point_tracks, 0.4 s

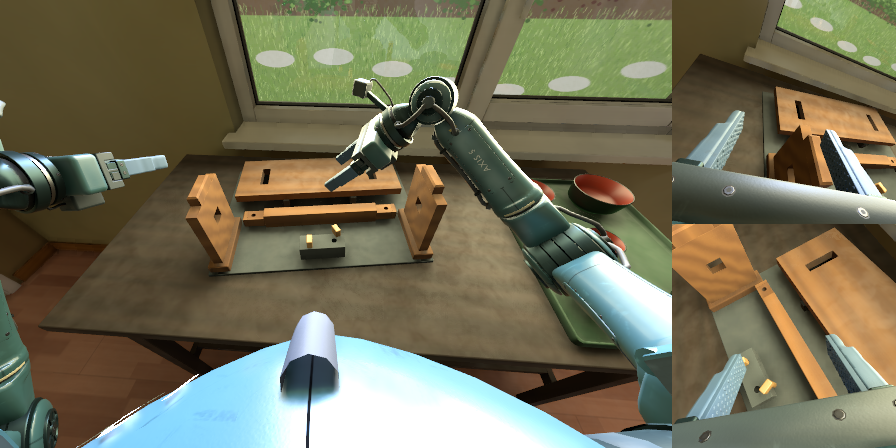R 4 -108 505, -68 37 63, 23 -71 66, 82. L -331 -99 416, 20 -36 91, 97 -1 -22, 79. Base. Camera 478, 0 -68 -73
0: (384.9, 134.6, 0.430)
1: (330.6, 185.2, 0.472)
2: (342.2, 156.0, 0.539)
10: (44.3, 177.7, 0.307)
11: (159.7, 161.3, 0.405)
12: (112.2, 165.3, 0.427)
base: (0.000, 0.000, 0.000)

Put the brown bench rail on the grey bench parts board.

0: (346.9, 141.0, 0.474)
1: (317.6, 194.4, 0.532)
2: (322.3, 172.3, 0.583)
10: (98.8, 174.3, 0.301)
11: (192.3, 176.5, 0.414)
12: (155.2, 179.3, 0.423)
